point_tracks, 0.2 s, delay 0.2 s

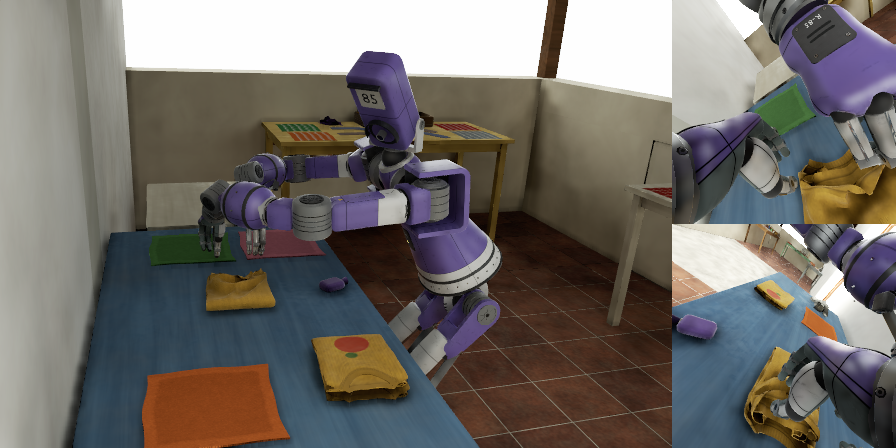R -228 70 1762, -5 95 32, 24 32 -92, 30, tips 14 25 125, 21 70 125, 4 69 125, -12 70 121. L -347 74 1730, -6 94 35, 39 34 -85, 30, tips 15 -24 124, 21 -69 125, 4 -69 125, -13 -70 122. Base. Camera 1560, 5 -94 -32
0: (257.1, 207.8, 1.723)
1: (255.8, 243.9, 1.784)
2: (257.9, 250.0, 1.739)
3: (0.014, 0.025, 0.125)
4: (0.021, 0.070, 0.125)
5: (0.004, 0.069, 0.125)
6: (-0.012, 0.070, 0.121)
10: (213.9, 209.2, 1.688)
11: (216.1, 252.0, 1.709)
12: (212.2, 245.4, 1.751)
13: (0.015, -0.024, 0.124)
14: (0.021, -0.069, 0.125)
15: (0.004, -0.069, 0.125)
16: (-0.013, -0.070, 0.122)
base: (0.000, 0.000, 0.000)

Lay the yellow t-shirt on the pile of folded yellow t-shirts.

0: (262.0, 217.5, 1.650)
1: (260.1, 254.1, 1.715)
2: (263.1, 261.9, 1.664)
3: (0.015, 0.021, 0.125)
4: (0.021, 0.073, 0.125)
5: (0.004, 0.073, 0.125)
6: (-0.012, 0.073, 0.121)
10: (213.7, 219.8, 1.611)
11: (216.0, 265.1, 1.629)
12: (212.4, 256.4, 1.679)
13: (0.015, -0.020, 0.124)
14: (0.021, -0.074, 0.125)
15: (0.004, -0.074, 0.125)
16: (-0.013, -0.075, 0.122)
